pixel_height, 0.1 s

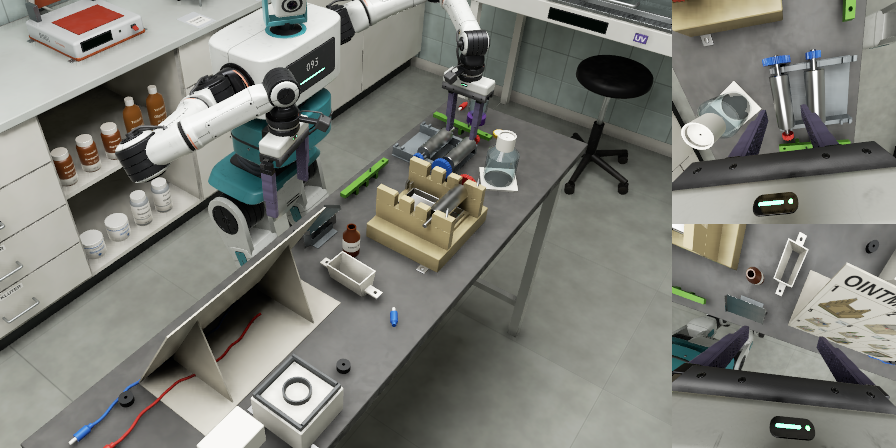R -104 897 1110, 0 100 0, -42 0 -91, 128. L 347 1009 1523, 0 100 0, -79 0 61, 62. Base. Camera 1122, 0 66 75, 100 0 0

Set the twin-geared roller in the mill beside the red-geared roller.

L461130109 B500500500
